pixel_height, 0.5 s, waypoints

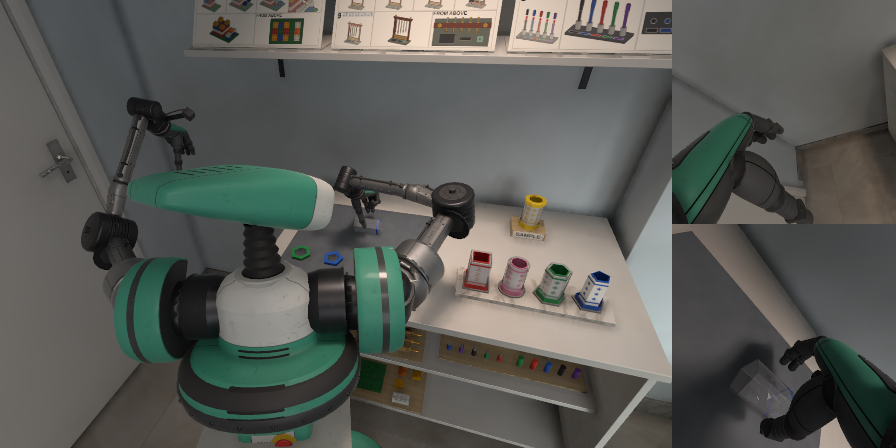R 68 720 1021, 26 96 -8, 29 0 96, 72, tips 15 3 125, 23 90 125, 6 90 125, -9 40 66, -21 39 60. L -489 498 1048, 0 100 0, 1 0 -100, 96, tips 15 12 123, 21 -106 124, 4 -106 125, -13 -107 122, -28 -104 102. Base. Camera 784, -3 59 81, 100 5 0

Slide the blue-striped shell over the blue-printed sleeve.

R373215072520501563499t500500500i500500500m500500500r500500499l500500500 L184158286500500500500 B500500500
